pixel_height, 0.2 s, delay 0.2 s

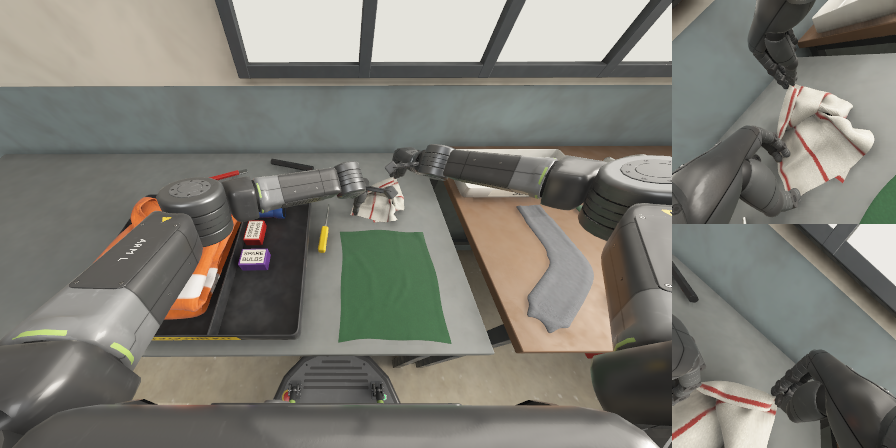R 197 495 577, -5 97 26, -16 -26 95, 0, tips 15 42 124, 25 49 126, 5 42 122, -10 43 56, -22 42 51. L 73 545 486, 0 100 1, -30 1 -95, 45, tips 14 -16 125, 24 -76 126, 6 -77 125, -10 -40 66, -21 -39 60. Base. Head 0 50. Camera 560, 0 80 60, 100 0 0

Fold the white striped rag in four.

R395173065500500500501t505532483i492482491m499489493r500500500l501499501 L357205010501500500488t501495500i500509500m500506500r500500499l500500500 B500500500
